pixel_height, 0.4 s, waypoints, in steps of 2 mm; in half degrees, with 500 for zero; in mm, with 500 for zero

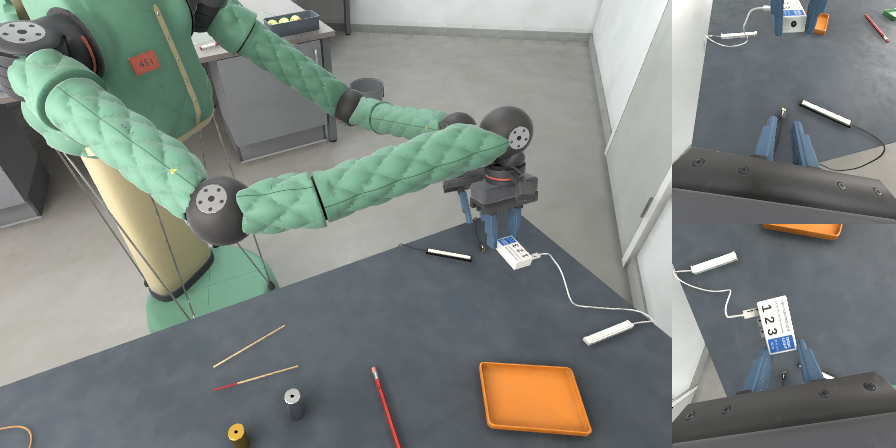R 282 578 602, 8 97 -25, -95 0 -30, 34. L 273 637 734, 11 63 -77, -99 15 -2, 21. Camera 1471, -5 65 76, 100 7 0

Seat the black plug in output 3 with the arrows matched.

R502237446500500500490 L480241399500500500495
